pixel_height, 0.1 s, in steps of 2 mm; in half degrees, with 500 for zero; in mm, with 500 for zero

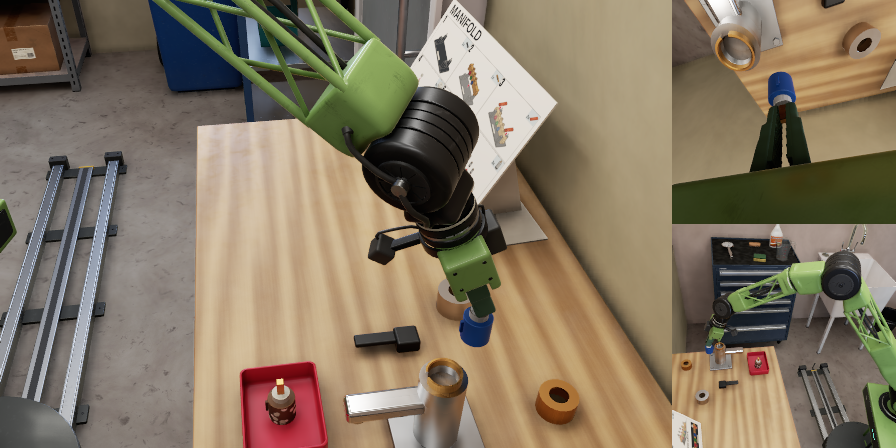R 171 559 541, 38 92 6, -14 0 99, 8. Camera 1616, 0 63 78, 100 0 0

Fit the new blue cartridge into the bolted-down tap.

R466316537500500501492
